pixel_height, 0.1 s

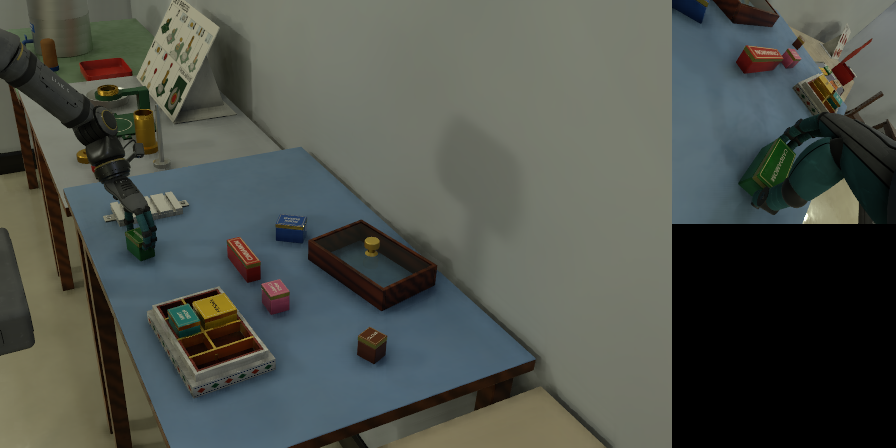R -348 732 1204, 0 100 0, 65 0 -76, 59, tips 13 4 104, 20 76 105, 6 75 106. Base. Camera 771, 2 50 87, 100 -3 0

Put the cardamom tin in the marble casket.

R138236036500500500488t500507500i500494500m500494500 B500500500
